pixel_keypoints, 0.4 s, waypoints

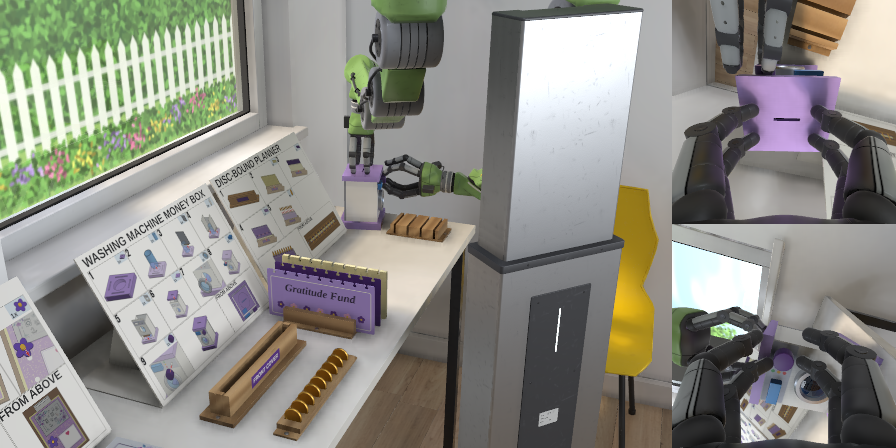R 146 -134 2151, -97 -11 23, 5 79 61, 42, tips 18 -30 147, 18 28 147, -18 22 148, -18 -21 146. L 71 -161 2107, 1 92 39, -16 38 -91, 55, tips 19 36 146, 18 -35 147, -18 -36 146, -18 37 147. Base. Camera 812, -1 -93 -38

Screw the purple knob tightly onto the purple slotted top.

R609436498565416500565441497t500501500i500499500m500504500r500496500 L524340496523411494527397498t500500500i500496502m500500500r500506502 B500500500
